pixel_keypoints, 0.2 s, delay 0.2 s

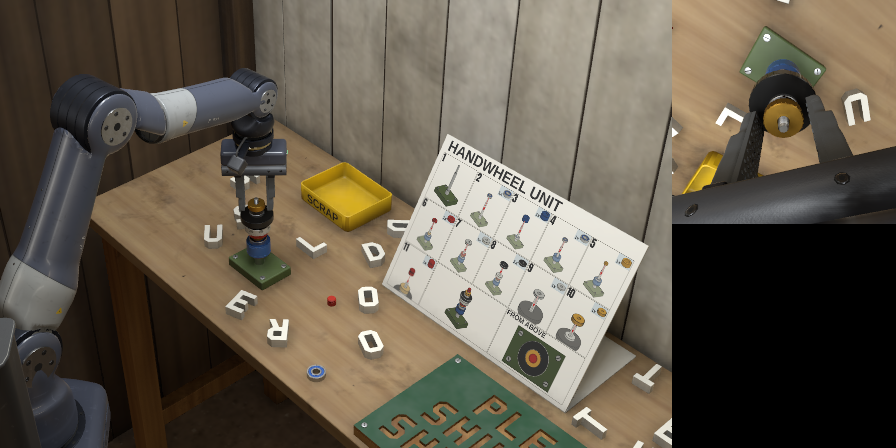R -141 -39 1963, -1 79 61, -100 1 -3, 38. Base. Camera 2153, 0 -79 -61

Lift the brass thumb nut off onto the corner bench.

R417382499435470496404462503 B500500500
